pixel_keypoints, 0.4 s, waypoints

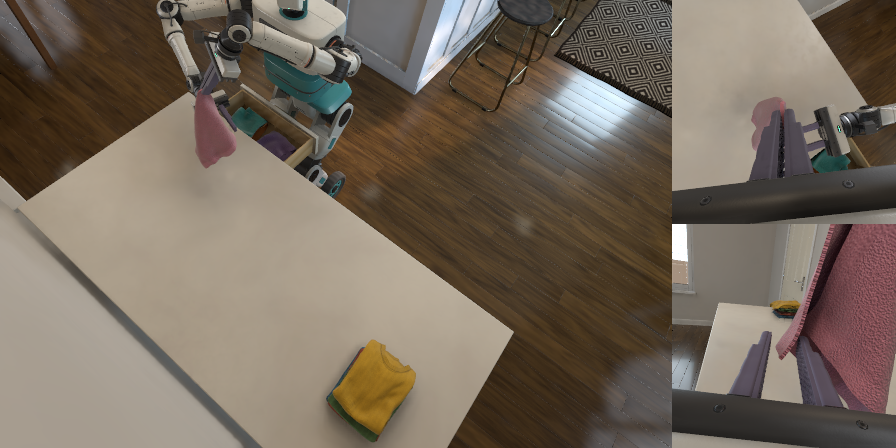R -384 -337 1454, 56 75 -35, -83 46 -33, 31. L -391 -406 1224, -56 37 74, -38 -91 17, 3. Base. Camera 2128, 9 -47 -88

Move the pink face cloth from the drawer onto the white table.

R377325500395356497390359504 L384258499369295499370301500 B499500500
